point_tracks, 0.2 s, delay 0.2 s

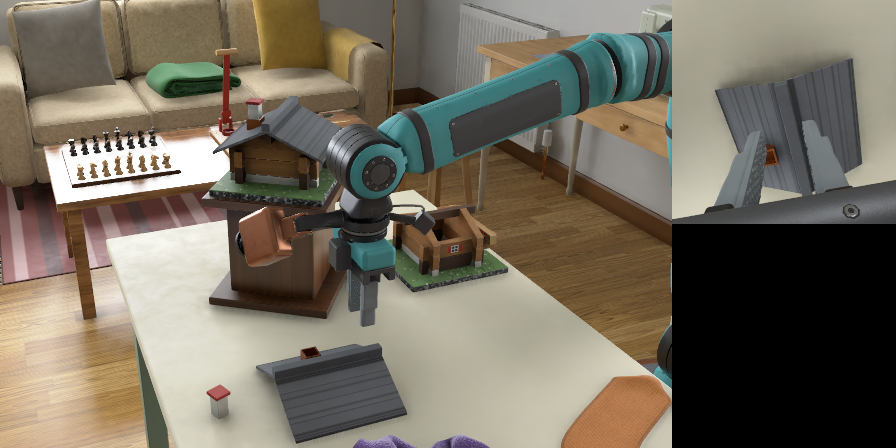R 36 121 1133, -1 90 43, 37 40 -84, 32. Base. Camera 713, 0 -91 -42
0: (362.4, 232.6, 1.082)
1: (353.4, 299.9, 1.155)
2: (368.0, 317.9, 1.112)
base: (0.000, 0.000, 0.000)

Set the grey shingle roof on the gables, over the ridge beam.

0: (357.7, 253.4, 1.088)
1: (349.2, 319.1, 1.162)
2: (363.6, 337.7, 1.118)
